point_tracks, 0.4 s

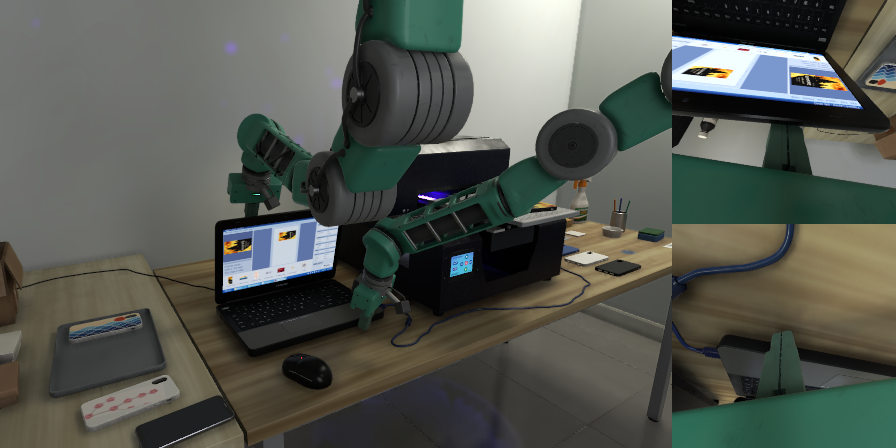R 62 240 997, -17 84 51, -53 36 -77, 0. L -210 7 1046, -23 78 59, -91 4 -41, 0. Base. Camera 487, 0 -97 -25
0: (373.2, 287.4, 0.936)
1: (363.9, 325.1, 1.005)
2: (359.8, 329.9, 0.989)
10: (253.9, 184.5, 0.975)
11: (243.9, 225.9, 1.042)
12: (252.1, 225.6, 1.050)
base: (0.000, 0.000, 0.000)

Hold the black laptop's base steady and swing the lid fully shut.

0: (371.6, 285.8, 0.940)
1: (362.1, 323.0, 1.010)
2: (358.0, 327.7, 0.994)
10: (268.4, 205.3, 0.922)
11: (258.5, 250.5, 0.982)
12: (267.3, 249.8, 0.990)
